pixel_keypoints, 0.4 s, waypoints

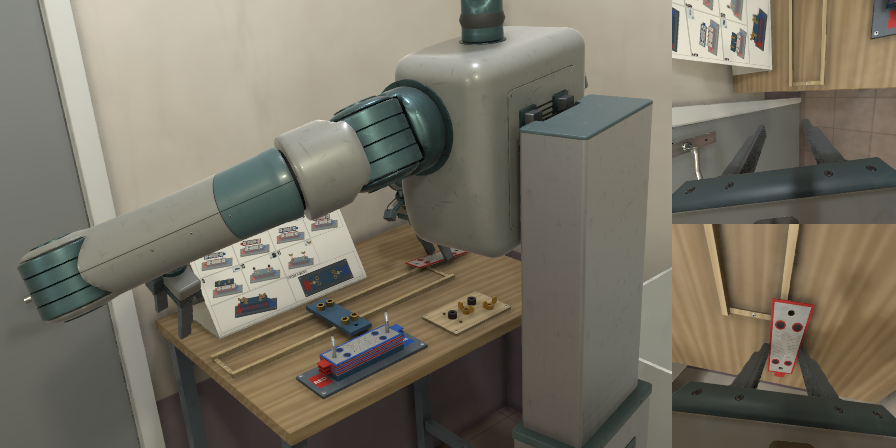R 265 72 2014, 44 76 49, -58 -18 80, 55. L -317 183 1518, -12 67 73, 67 60 -44, 68. Base. Camera 864, -9 -92 -37

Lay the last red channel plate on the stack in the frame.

R582479494609536497592528492 L335581500350661500325617500 B500500500
